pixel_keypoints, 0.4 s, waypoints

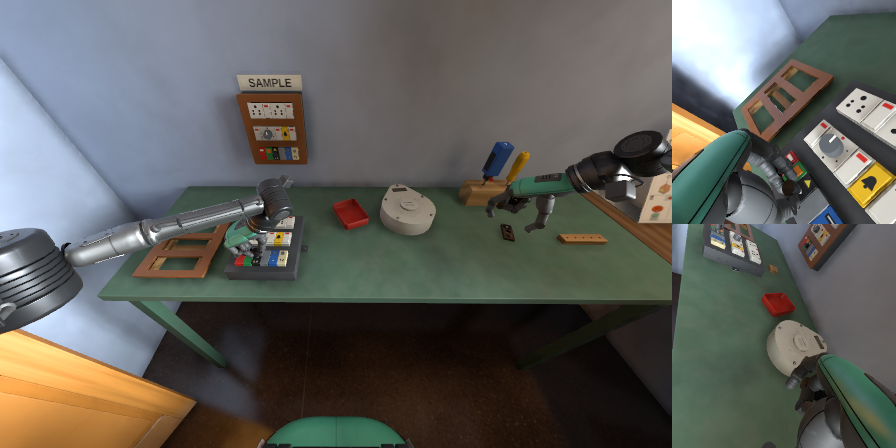R 416 -6 538, 1 74 68, -77 -42 48, 43, tips 15 7 119, 15 86 119, 6 44 74, -10 40 66, -22 39 59. L -214 71 586, 1 71 70, 98 12 -13, 9, tips 15 -32 124, 24 -58 125, 6 -54 126, -10 -43 56, -22 -42 51. Base. Head 0 38. Camera 538, 0 -72 -70

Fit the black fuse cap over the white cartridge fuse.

R701430500684502503659488497i500500500m500500500r500500500l500500500 L404489507422540506415539504t501493498i499506498m500501499r500500500l501501500 B500500500
